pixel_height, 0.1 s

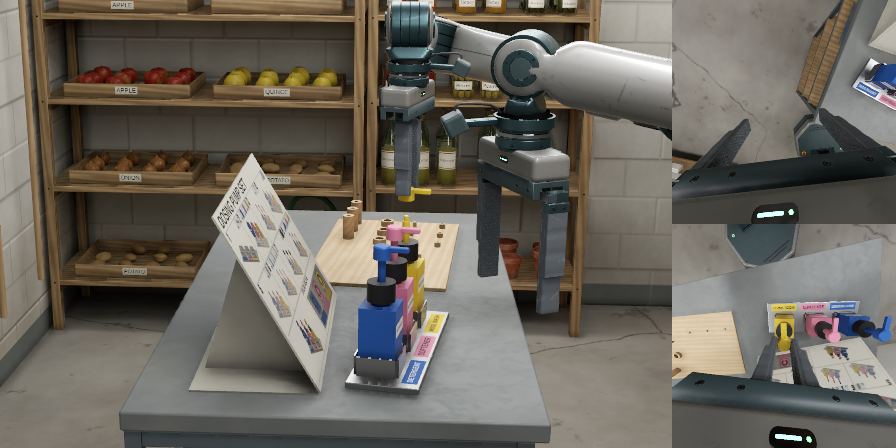R 117 434 1766, 0 100 0, -39 0 -92, 24. L 214 425 1250, 0 100 0, -36 0 93, 128. Base. Camera 679, 0 27 96, 100 0 0

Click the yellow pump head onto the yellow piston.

R406186243500500500476 L515283254 B500500500
